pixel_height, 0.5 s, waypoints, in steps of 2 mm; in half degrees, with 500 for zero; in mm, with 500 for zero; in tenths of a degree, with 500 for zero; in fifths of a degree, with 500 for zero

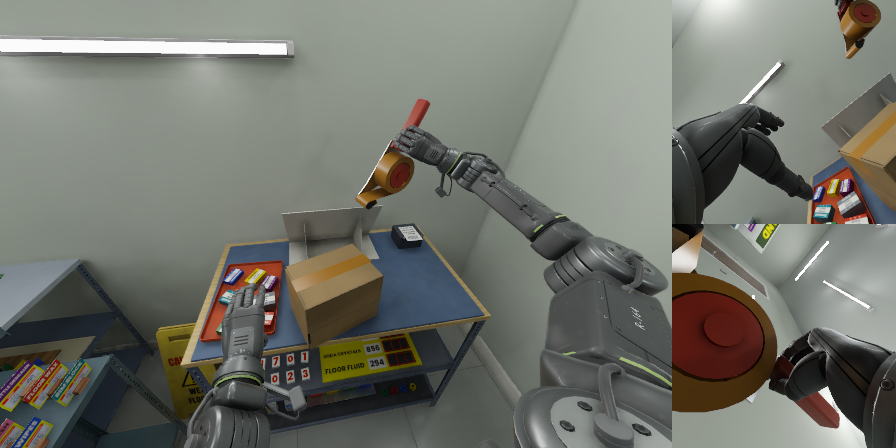R 176 156 636, -45 -13 88, -79 -40 -46, 16, tips 13 24 105, 18 53 105, 3 53 106, -10 52 100, -23 51 91. L -143 385 271, -14 65 75, 12 76 -63, 81, tips 13 10 103, 18 -88 105, 3 -90 105, -11 -90 102, -24 -88 86. Base. Head -27 33. Camera 1593, 0 55 83, 100 0 0

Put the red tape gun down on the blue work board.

R400141719500500500485t501535483i499483494m500493497r500495498l501497500 L260313604500500500500t500500500i500498499m500501500r500500500l500500500 B504432478
